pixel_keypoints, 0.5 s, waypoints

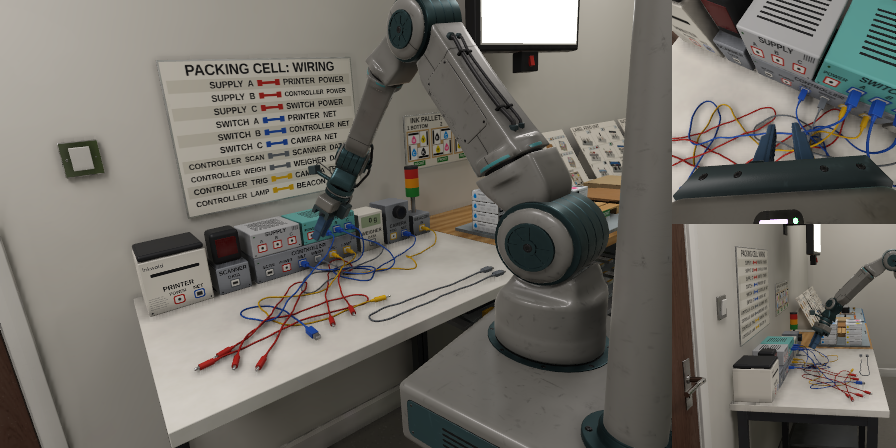R -43 25 1043, -37 80 47, 47 -27 84, 22. Base. Camera 415, -10 -96 -25

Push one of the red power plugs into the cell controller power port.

R487475418468548378466540388 B500500500
